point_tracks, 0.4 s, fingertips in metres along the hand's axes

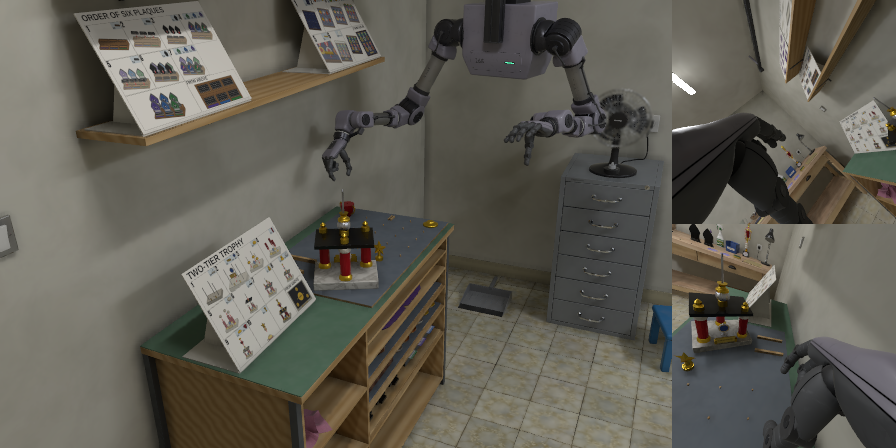R 16 -181 2350, 23 95 20, -76 30 -57, 42, tips 15 7 120, 24 85 121, 5 44 74, -11 40 66, -27 37 60. L 565 -227 1922, -46 84 -28, 62 53 58, 96, tips 15 12 123, 26 -105 124, 5 -106 125, -16 -106 122, -40 -102 103. Base. Camera 975, -4 -92 -38
0: (332.0, 144.1, 2.326)
1: (345.3, 173.0, 2.368)
2: (332.8, 177.2, 2.332)
3 thumb: (0.015, 0.007, 0.120)
4 index: (0.024, 0.085, 0.121)
5 middle: (0.005, 0.044, 0.074)
6 ring: (-0.011, 0.040, 0.066)
7 little: (-0.027, 0.037, 0.060)
10: (531.9, 118.8, 1.955)
11: (525.8, 160.7, 1.955)
12: (508.9, 138.3, 1.888)
13 thumb: (0.015, 0.012, 0.123)
14 index: (0.026, -0.105, 0.124)
15 middle: (0.005, -0.106, 0.125)
16 ring: (-0.016, -0.106, 0.122)
17 little: (-0.040, -0.102, 0.103)
base: (0.000, 0.000, 0.000)

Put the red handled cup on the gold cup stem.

0: (333.0, 147.0, 2.353)
1: (345.9, 175.6, 2.396)
2: (333.6, 179.8, 2.360)
4 index: (0.024, 0.085, 0.120)
6 ring: (-0.012, 0.041, 0.065)
7 little: (-0.027, 0.037, 0.059)
